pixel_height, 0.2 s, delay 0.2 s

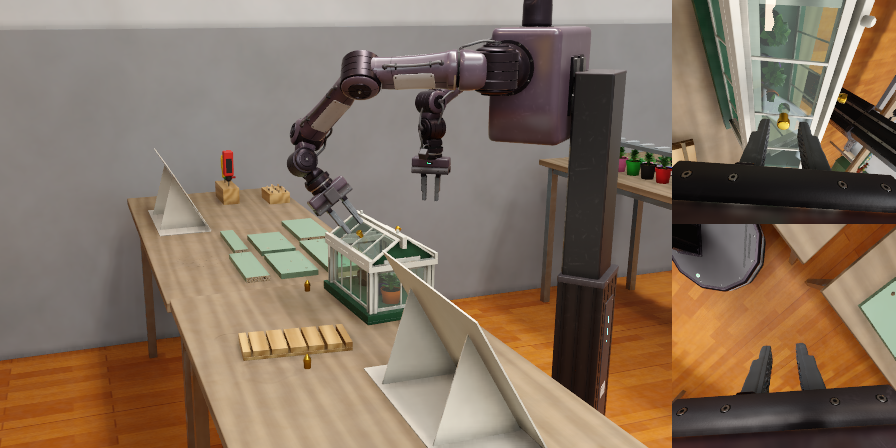R 283 520 2289, 0 100 0, -95 0 30, 26. L 40 516 1943, 62 78 -8, 76 -57 31, 30. Base. Camera 732, 0 26 97, 100 1 0

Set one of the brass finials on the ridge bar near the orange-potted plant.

R429195212 L338219222509502514512 B500500500
